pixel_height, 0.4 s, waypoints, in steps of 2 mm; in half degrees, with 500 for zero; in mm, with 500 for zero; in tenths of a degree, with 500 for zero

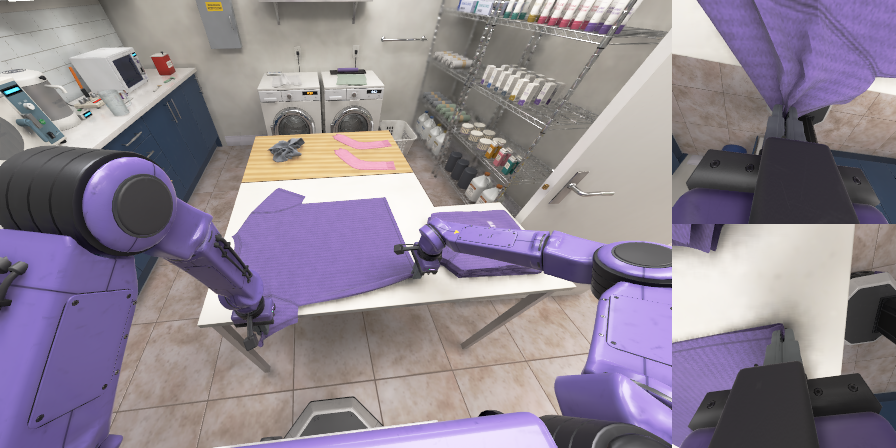R 276 677 399, 0 100 0, 10 0 -99, 4. L -208 670 220, 1 100 -7, 100 0 10, 7. Base. Camera 1527, 0 73 68, 100 0 0

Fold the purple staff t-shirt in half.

R421286426499500500497 L260345430489500499501 B500500500
